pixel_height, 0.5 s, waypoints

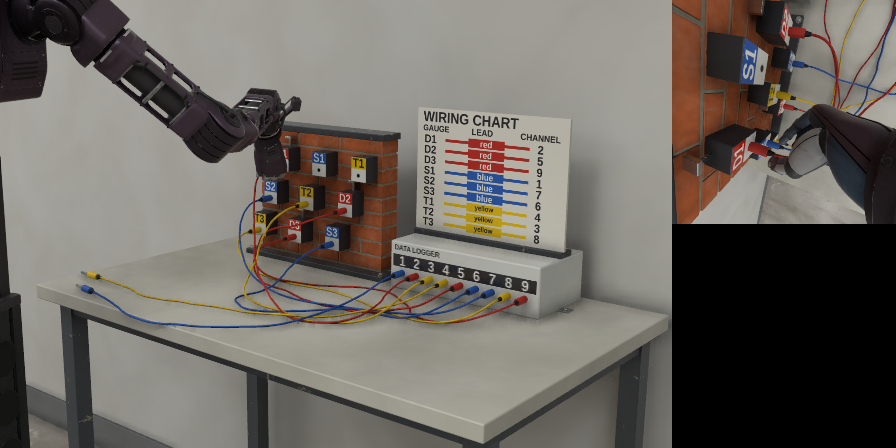R -137 336 2092, -19 34 92, 32 91 -27, 11, tips 13 23 104, 13 56 105, 5 36 62, -8 34 56, -18 33 49. Base. Camera 561, 0 22 98, 100 0 0

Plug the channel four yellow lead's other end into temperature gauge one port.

R246172221501481482501t500500500i499500500m500500499r500500500l500500500
